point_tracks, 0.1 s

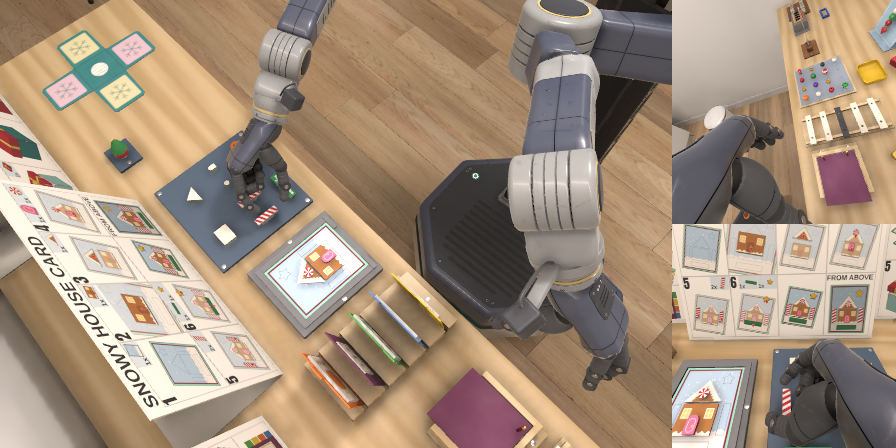R -112 -39 967, 31 82 49, -90 41 -12, 21, tips 15 22 124, 15 72 125, 6 43 74, -10 40 66, -21 39 60. L 234 140 642, -19 48 86, -85 -52 10, 96, tips 15 12 123, 21 -106 124, 4 -106 125, -13 -107 122, -28 -104 102. Camera 922, -3 -43 -90
0: (240.1, 136.2, 0.908)
1: (279.1, 194.9, 0.969)
2: (256.8, 204.9, 0.964)
3: (0.015, 0.022, 0.124)
4: (0.015, 0.072, 0.125)
5: (0.006, 0.043, 0.074)
6: (-0.010, 0.040, 0.066)
7: (-0.021, 0.039, 0.060)
10: (609.5, 311.9, 0.539)
11: (499.5, 321.0, 0.648)
12: (591.9, 377.3, 0.636)
13: (0.015, 0.012, 0.123)
14: (0.021, -0.106, 0.124)
15: (0.004, -0.106, 0.125)
16: (-0.013, -0.107, 0.122)
17: (-0.028, -0.104, 0.102)

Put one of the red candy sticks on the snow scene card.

0: (230.3, 136.8, 0.918)
1: (274.1, 191.9, 0.979)
2: (253.3, 204.3, 0.971)
4: (0.015, 0.071, 0.125)
6: (-0.010, 0.040, 0.067)
10: (609.6, 312.0, 0.539)
11: (499.6, 321.1, 0.648)
12: (592.1, 377.4, 0.636)
